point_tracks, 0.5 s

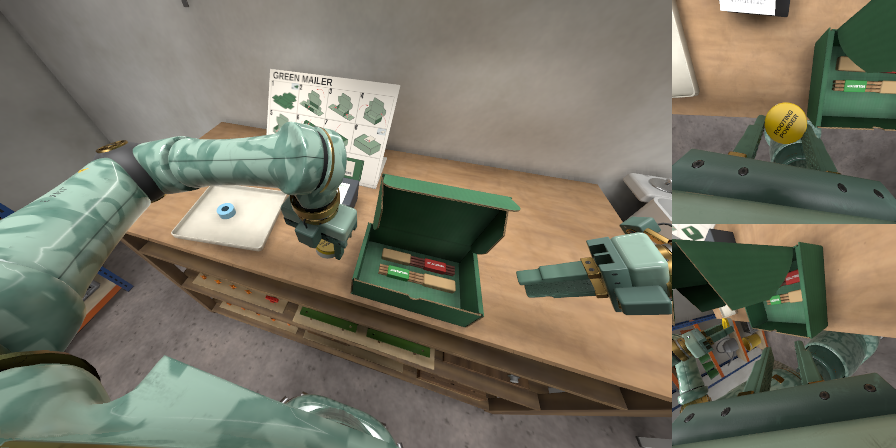R 303 93 347, -68 30 67, 68 60 42, 30. L -20 44 434, 6 56 83, 89 35 -30, 50. Base. Head 17 50. Camera 1298, 0 -64 -77
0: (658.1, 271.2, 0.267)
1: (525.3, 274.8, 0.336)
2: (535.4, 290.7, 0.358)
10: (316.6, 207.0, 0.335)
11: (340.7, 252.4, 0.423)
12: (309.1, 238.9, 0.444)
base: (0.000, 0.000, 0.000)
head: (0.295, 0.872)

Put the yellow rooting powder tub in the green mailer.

0: (658.3, 271.7, 0.267)
1: (525.6, 275.2, 0.337)
2: (535.5, 290.9, 0.358)
10: (405.6, 231.9, 0.318)
11: (408.2, 267.0, 0.415)
12: (375.0, 258.7, 0.426)
